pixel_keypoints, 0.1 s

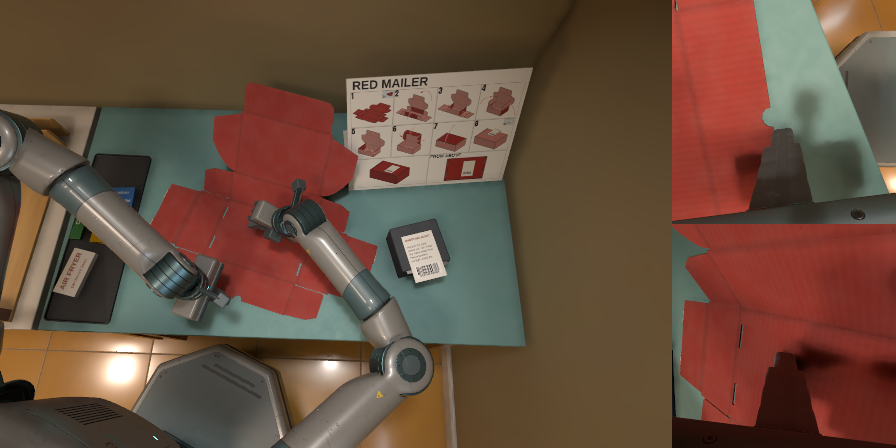R -212 0 1004, -57 3 82, 74 44 51, 0. L -272 184 940, 10 36 93, -31 90 -31, 0. Base. Camera 1759, 0 -35 -94

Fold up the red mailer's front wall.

R438498507415499507421504507 L367591491386614492391598494 B500500500
